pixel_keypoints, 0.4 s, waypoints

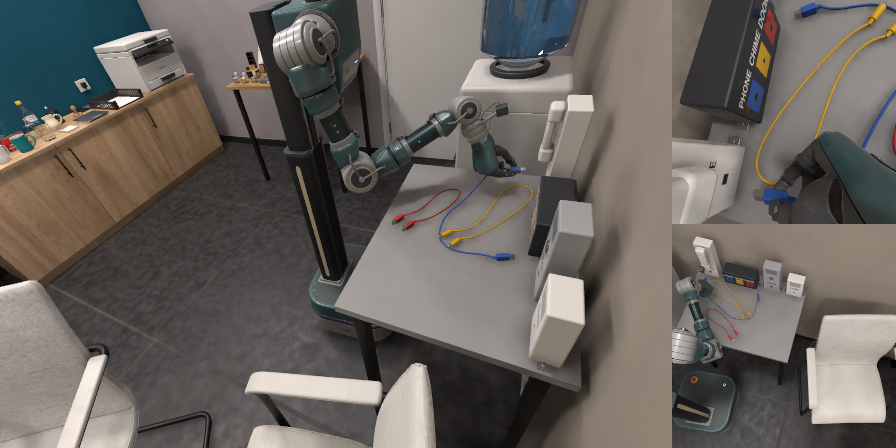R 496 -155 930, 89 22 39, -22 97 -6, 0, tips 15 36 124, 16 57 125, 6 45 63, -10 43 56, -22 41 51. Base. Camera 624, -17 -75 -64

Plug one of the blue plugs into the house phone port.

R647413496680417495678424499t504530486i506469484m500500500r500500500l501499501 B500500500
